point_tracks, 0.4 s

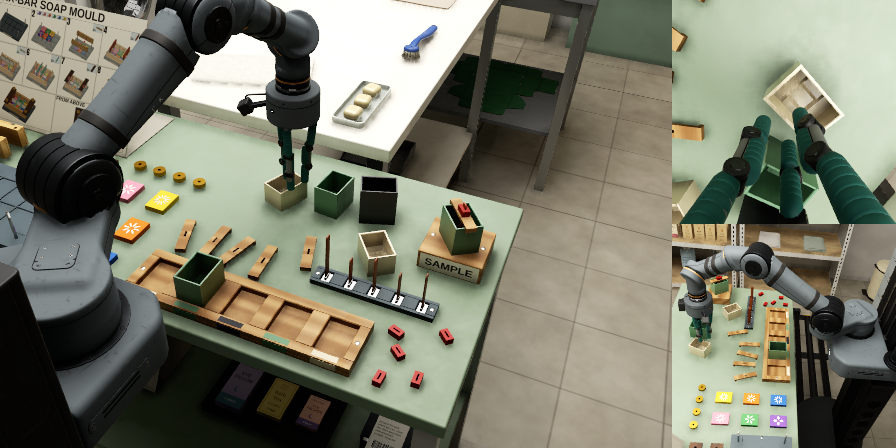R -84 -93 1339, -3 78 63, -70 -46 54, 27. Base. Camera 847, 3 -77 -63
0: (292.5, 124.0, 1.264)
1: (301.1, 181.5, 1.326)
2: (285.3, 171.4, 1.352)
base: (0.000, 0.000, 0.000)

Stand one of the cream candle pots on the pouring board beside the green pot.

0: (292.9, 128.7, 1.269)
1: (301.8, 185.4, 1.333)
2: (286.0, 175.1, 1.359)
